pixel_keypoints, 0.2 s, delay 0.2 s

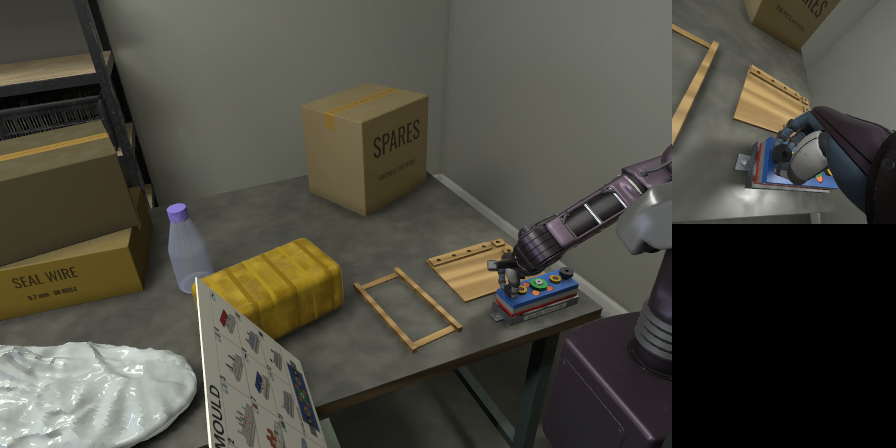R 366 138 1012, 7 85 53, 6 -53 85, 16, tips 5 23 103, 21 48 104, 1 54 105, -9 36 47, -18 35 43. Base. Camera 741, -7 -85 -52

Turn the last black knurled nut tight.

R676525501672605498667585504t499495500i502504500m503506501r500500500l500500500 B500500500
